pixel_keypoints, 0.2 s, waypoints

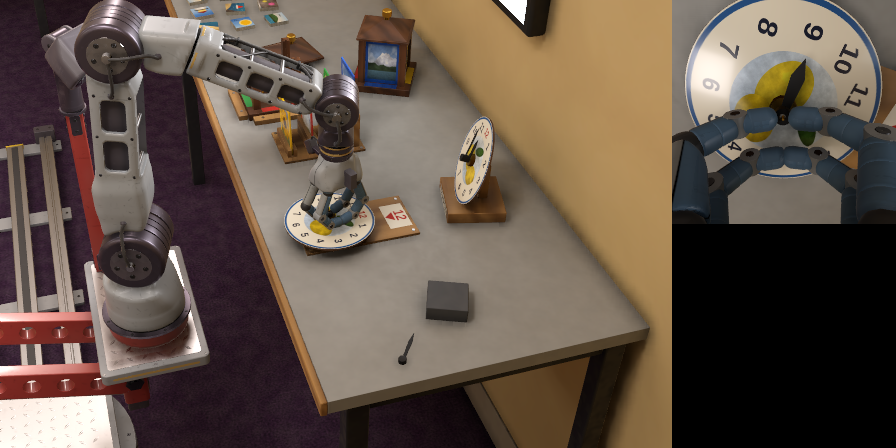R -1 -7 1758, -1 78 63, 81 -36 47, 8, tips 18 -12 130, 18 12 130, -18 6 130, -18 -6 129. Camera 1132, 1 -78 -63

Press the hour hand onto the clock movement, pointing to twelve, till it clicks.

R499414500494496501502490499t500507496i500488493m500490493r500510494
